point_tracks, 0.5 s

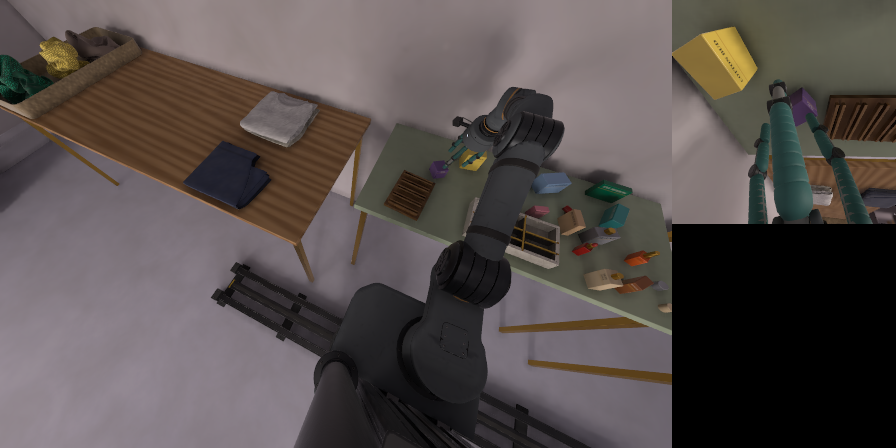R 470 -255 890, -3 22 98, 11 97 -21, 75. Base. Camera 753, 0 -46 -89
0: (472.2, 141.5, 0.773)
1: (450.5, 148.0, 0.900)
2: (455.9, 169.8, 0.880)
base: (0.000, 0.000, 0.000)

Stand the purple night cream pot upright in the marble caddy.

0: (458.9, 138.7, 0.783)
1: (438.9, 145.6, 0.910)
2: (444.4, 167.0, 0.890)
